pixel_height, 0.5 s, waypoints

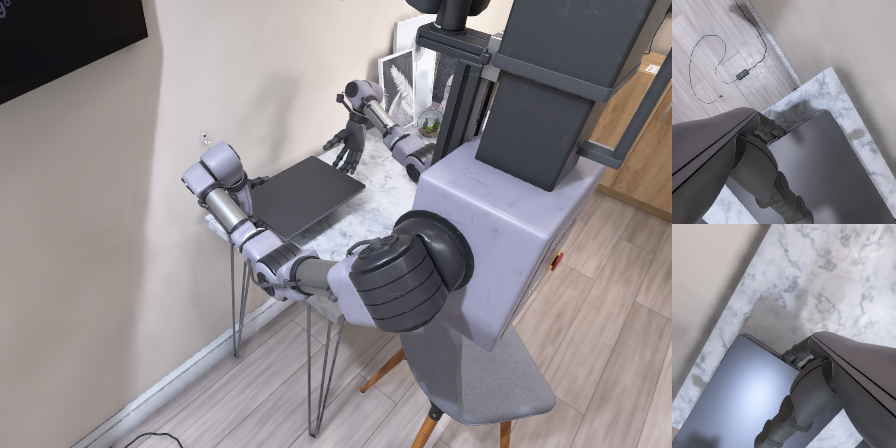R 45 740 1179, -62 48 -62, 34 88 34, 96, tips 15 -12 123, 26 103 125, 5 107 125, -16 104 122, -40 102 103. L -153 745 957, 53 48 70, 29 -88 38, 96, tips 15 12 123, 26 -105 125, 5 -109 125, -16 -106 122, -40 -102 103. Base. Camera 871, 5 65 76, 100 -8 0

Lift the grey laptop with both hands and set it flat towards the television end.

R326159133494499506492t500500500i499491502m500472500r501491502 L264193134507500494493t500500500i498513504m500532500r501514503 B449435501
